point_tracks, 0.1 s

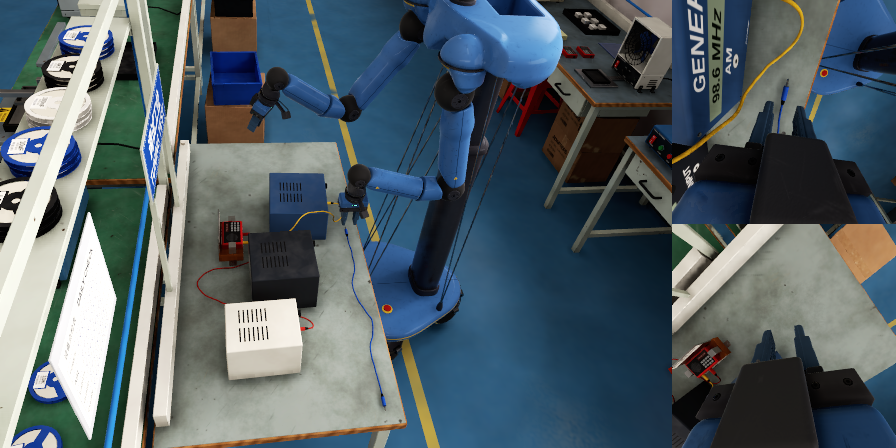R -292 -355 1911, -45 55 71, 35 -62 70, 30. L 46 -14 1878, -13 63 77, 98 -4 20, 30. Base. Camera 1352, 9 -72 -69
0: (265.2, 99.9, 1.826)
1: (250.1, 127.2, 1.893)
2: (256.5, 120.3, 1.928)
10: (353.2, 196.3, 1.786)
11: (354.9, 218.8, 1.883)
12: (341.0, 219.4, 1.873)
base: (0.000, 0.000, 0.000)

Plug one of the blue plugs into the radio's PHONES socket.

0: (265.2, 100.0, 1.826)
1: (250.1, 127.3, 1.893)
2: (256.5, 120.4, 1.928)
10: (352.4, 198.7, 1.789)
11: (354.6, 220.6, 1.887)
12: (340.7, 221.0, 1.879)
